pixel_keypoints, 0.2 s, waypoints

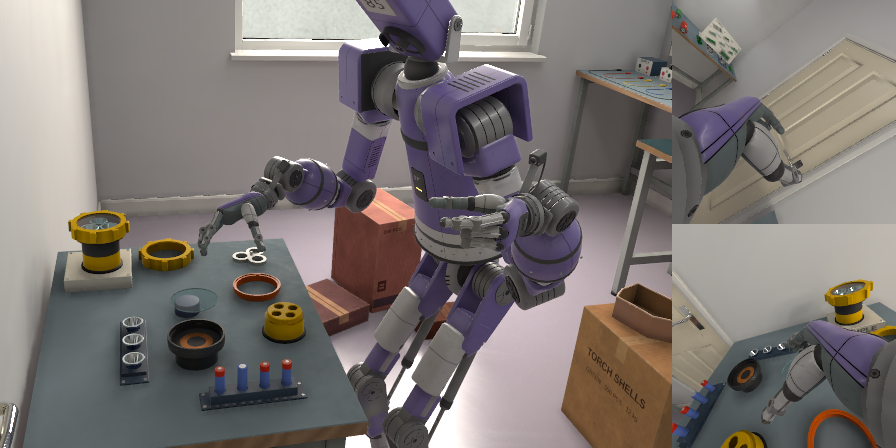R -213 46 1495, 3 86 -52, -100 -2 -9, 96, tips 15 -12 123, 21 106 124, 4 106 125, -13 107 122. L 152 -15 1022, -99 -7 -10, -6 -37 93, 44, tips 15 -5 124, 16 -84 125, 6 -44 74, -10 -40 66. Base. Camera 794, 6 -91 -40

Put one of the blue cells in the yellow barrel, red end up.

R411474510436547510381547510t500500500i500500500m500500500r500500500 L662525517578515520583534536t500487500i500513500m500500501r500500500 B500500500
